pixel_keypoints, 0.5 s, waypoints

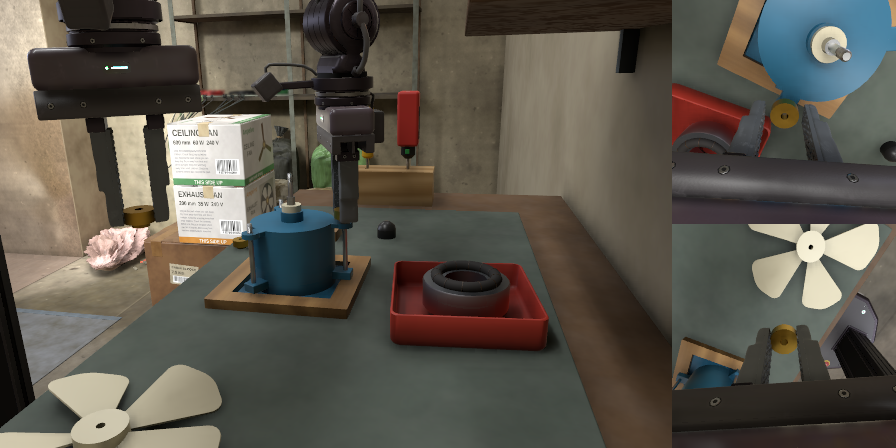R -157 -13 427, 3 96 28, -95 12 -29, 22. L 11 -20 643, 3 96 29, -18 -28 94, 34. Base. Camera 1131, -3 -96 -29

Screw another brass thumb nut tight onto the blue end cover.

R281238500317471493290475508 L506322500487472474530476528 B500500500
